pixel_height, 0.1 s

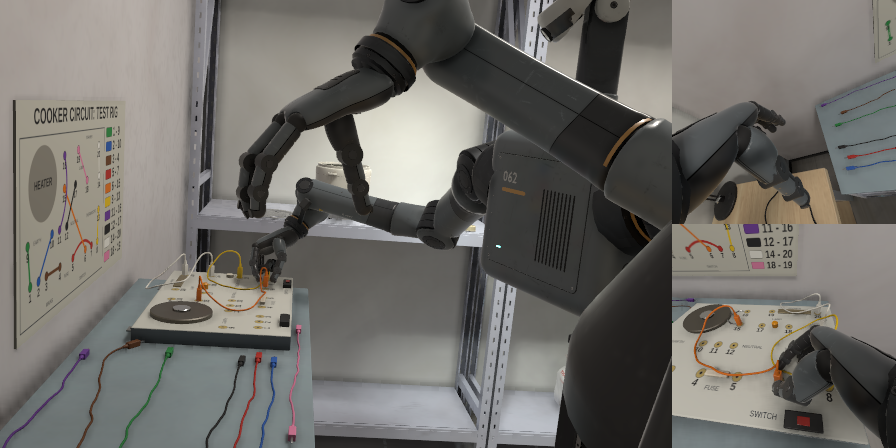R -133 411 1563, 4 81 -59, -98 14 13, 7, tips 16 30 123, 25 63 125, 6 44 75, -13 40 67. L -20 96 665, 0 100 0, 93 0 36, 96, tips 17 13 122, 29 -106 123, 6 -107 125, -18 -107 121. Base. Camera 468, 1 17 99, 100 -8 0

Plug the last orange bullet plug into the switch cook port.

R265276057500500500494t500504500i499495500m500500500r500500500 L307201372 B500500500
